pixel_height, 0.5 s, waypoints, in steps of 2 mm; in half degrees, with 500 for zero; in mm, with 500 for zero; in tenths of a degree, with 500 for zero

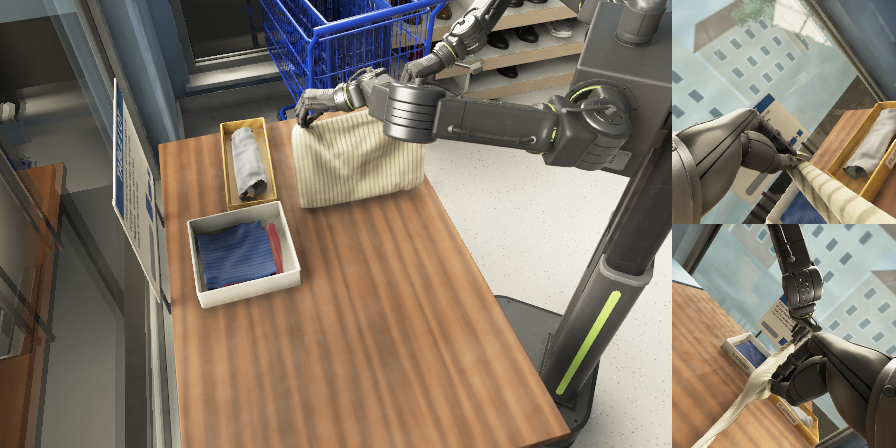R 152 786 1120, -37 91 -18, -81 -42 -41, 0, tips 12 28 104, 18 39 104, 4 41 107, -11 38 102, -23 40 92. L -100 785 1055, -46 88 9, 87 47 -16, 0, tips 12 -29 106, 18 -39 104, 4 -41 106, -11 -38 102, -23 -40 92. Base. Camera 1906, -2 74 68, 100 3 0

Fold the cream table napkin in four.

R416116553500500499501t502519492i497489495m500491495r500500500l500500500 L308135553499499500500t503472489i498511495m501508495r500500500l500499500 B500500500
